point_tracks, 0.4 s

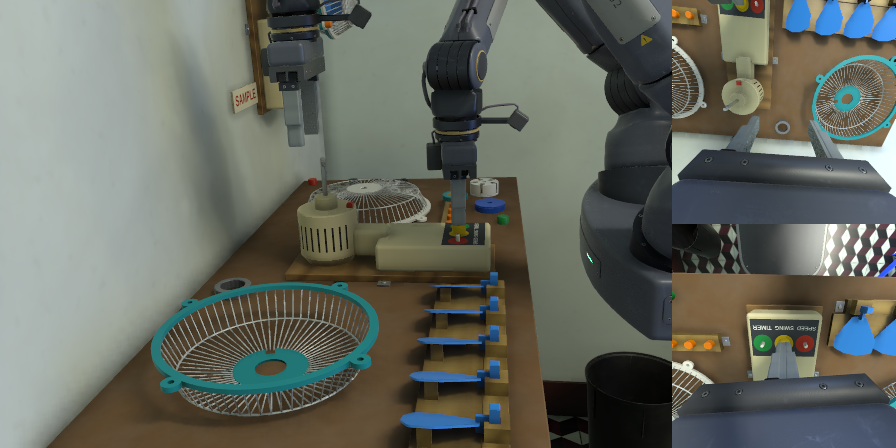R 186 -11 1028, 7 95 32, -11 32 -94, 0. L -43 -126 921, 7 95 32, -21 32 -92, 70. Base. Camera 407, -8 -95 -31
0: (456.2, 137.4, 0.990)
1: (457.2, 213.4, 1.038)
2: (458.0, 217.5, 1.019)
10: (294.8, 39.1, 0.883)
11: (294.2, 137.2, 0.879)
12: (311.2, 123.9, 0.962)
base: (0.000, 0.000, 0.000)

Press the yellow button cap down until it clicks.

0: (456.6, 137.7, 0.991)
1: (457.6, 213.7, 1.038)
2: (458.4, 217.8, 1.019)
10: (295.0, 38.2, 0.883)
11: (294.2, 136.3, 0.879)
12: (311.3, 123.2, 0.962)
